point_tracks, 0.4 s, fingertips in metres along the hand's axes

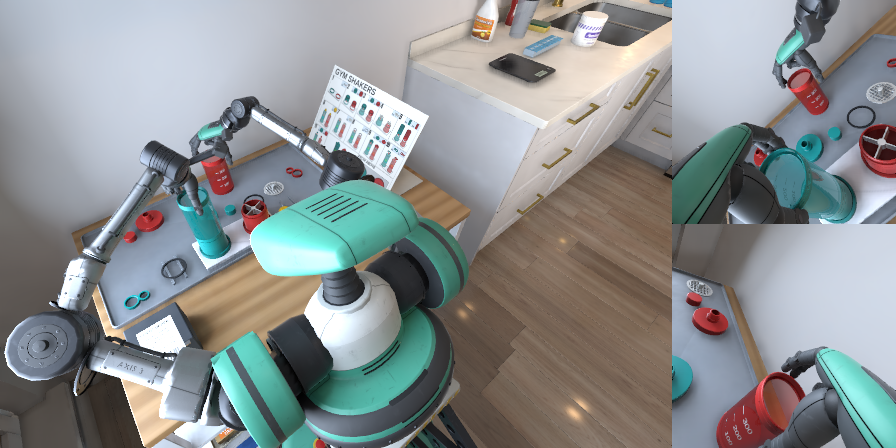R -381 -204 1056, -17 63 76, -98 -20 -4, 90, tips 15 -6 124, 24 100 125, 7 99 125, -10 40 66, -21 39 59. L -344 -59 831, 2 66 75, 50 65 -58, 65, tips 15 -7 125, 24 -86 125, 6 -87 125, -10 -42 57, -22 -42 51. Base. Camera 786, -2 -66 -75
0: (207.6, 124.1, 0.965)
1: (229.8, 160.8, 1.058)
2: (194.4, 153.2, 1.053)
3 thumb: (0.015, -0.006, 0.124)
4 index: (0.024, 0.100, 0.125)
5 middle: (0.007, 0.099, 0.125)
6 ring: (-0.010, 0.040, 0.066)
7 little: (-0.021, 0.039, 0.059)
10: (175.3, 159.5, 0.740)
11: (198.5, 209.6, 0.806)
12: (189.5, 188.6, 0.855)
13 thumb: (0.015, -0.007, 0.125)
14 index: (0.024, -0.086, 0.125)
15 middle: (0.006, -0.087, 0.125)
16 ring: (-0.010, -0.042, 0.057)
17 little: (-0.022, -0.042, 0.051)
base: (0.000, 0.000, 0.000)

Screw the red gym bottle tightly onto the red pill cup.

0: (207.5, 124.2, 0.966)
1: (229.7, 160.8, 1.059)
2: (194.4, 153.3, 1.054)
5 middle: (0.007, 0.100, 0.125)
10: (175.4, 161.4, 0.743)
11: (186.0, 210.4, 0.812)
12: (201.4, 190.8, 0.856)
13 thumb: (0.017, -0.040, 0.119)
14 index: (0.023, -0.070, 0.124)
15 middle: (0.006, -0.071, 0.123)
